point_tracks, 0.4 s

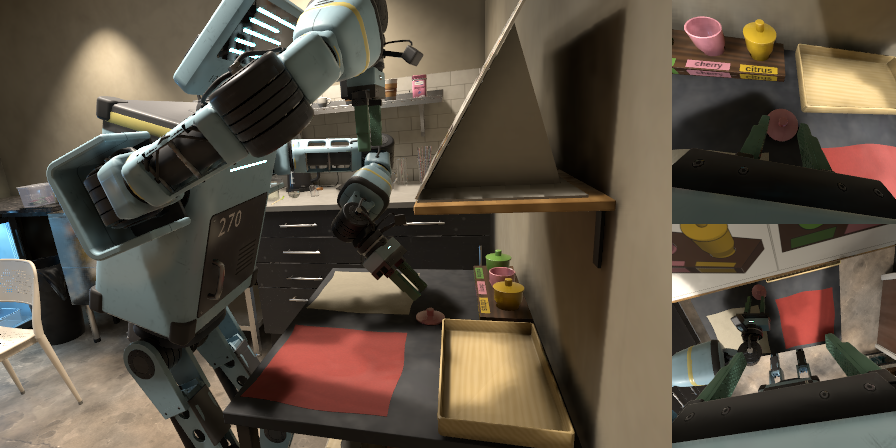R 63 -148 728, 9 97 25, -26 26 -93, 110. L 177 142 880, 69 70 -17, -46 25 -85, 40. Base. Camera 438, -9 -97 -24
0: (365.2, 70.1, 0.699)
1: (375.9, 138.2, 0.788)
2: (362.7, 143.4, 0.668)
10: (377.1, 249.1, 0.900)
11: (412.2, 293.9, 0.854)
12: (420.2, 283.1, 0.905)
base: (0.000, 0.000, 0.000)

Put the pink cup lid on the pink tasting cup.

0: (365.2, 70.1, 0.699)
1: (376.0, 138.3, 0.789)
2: (362.7, 143.5, 0.668)
10: (385.9, 262.5, 0.897)
11: (421.7, 308.2, 0.851)
12: (429.2, 296.5, 0.902)
